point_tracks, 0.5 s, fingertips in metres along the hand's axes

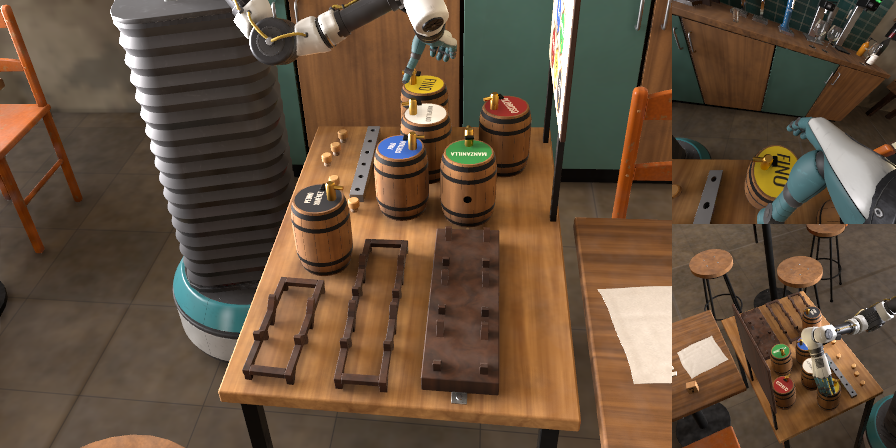R 191 -351 1629, -16 67 73, 55 -55 63, 96, tips 15 -20 119, 21 114 119, 4 116 120, -12 116 116, -28 110 98. Base. Camera 918, -10 -79 -60
0: (434.2, 19.4, 1.542)
1: (407.4, 77.0, 1.592)
2: (432.3, 55.6, 1.665)
3 thumb: (0.015, -0.020, 0.119)
4 index: (0.021, 0.114, 0.119)
5 middle: (0.004, 0.116, 0.120)
6 ring: (-0.012, 0.116, 0.116)
7 little: (-0.028, 0.110, 0.098)
base: (0.000, 0.000, 0.000)

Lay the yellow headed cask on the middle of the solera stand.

0: (434.2, 34.7, 1.561)
1: (407.9, 91.1, 1.612)
2: (432.5, 69.3, 1.685)
3 thumb: (0.015, -0.022, 0.118)
4 index: (0.021, 0.116, 0.119)
7 little: (-0.029, 0.113, 0.095)
